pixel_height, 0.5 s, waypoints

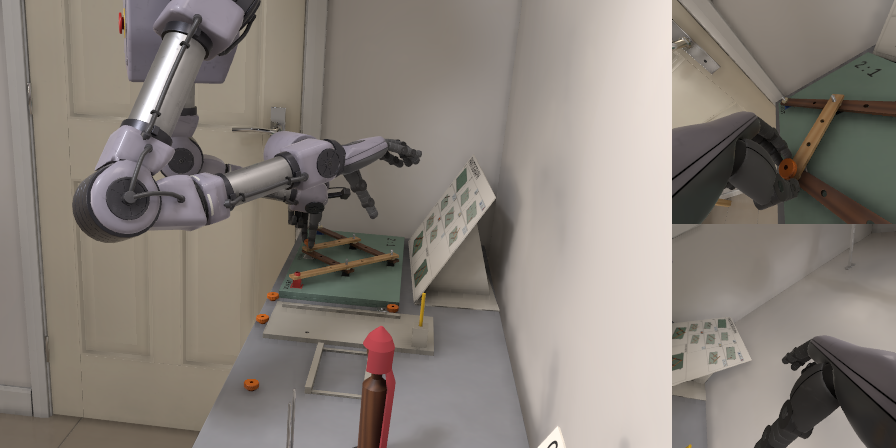R 112 344 1278, 65 71 27, 44 -64 63, 96, tips 15 -12 123, 26 105 124, 5 106 125, -16 106 122, -40 102 103. L -28 625 1764, 0 100 0, 16 0 -99, 27, tips 15 -26 124, 22 -68 125, 5 -68 125, -11 -40 63, -27 -38 57. Base. Camera 690, 2 31 95, 100 -6 0

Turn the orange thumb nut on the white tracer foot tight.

R387185346500500500500i500500500m500500500r500500500 L310238066501393501499t500500500i500500500m500500500r500500502l500500501 B500500500
